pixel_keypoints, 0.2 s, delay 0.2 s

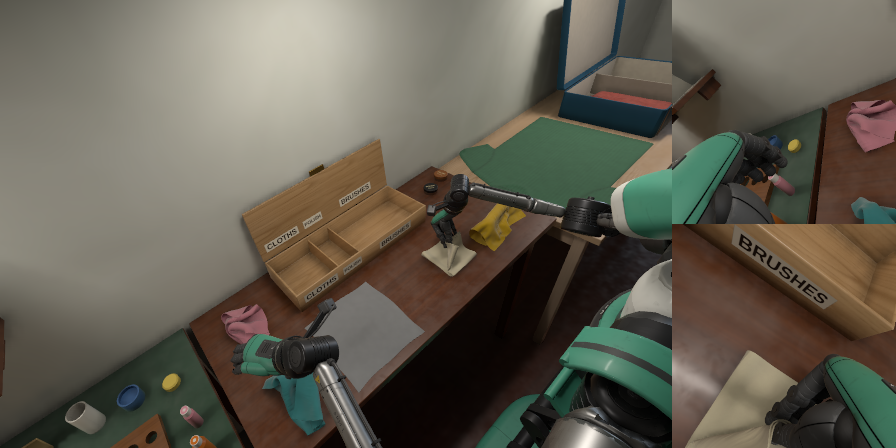R 367 63 1123, 36 89 29, -42 -12 90, 0, tips 14 41 126, 24 51 126, 5 53 127, -13 47 122, -28 49 109. L -142 294 717, -9 68 72, 92 34 -21, 79, tips 15 1 125, 21 -94 126, 3 -94 125, -13 -94 122, -28 -96 107. Base. Camera 1692, -15 -75 -65

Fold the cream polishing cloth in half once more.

R593479535607529518602527527t503527489i496485494m500491496r500500500l500500500 L428670500452721501413694499t500500500i500500500m500500500r500500500l500500500 B500500500
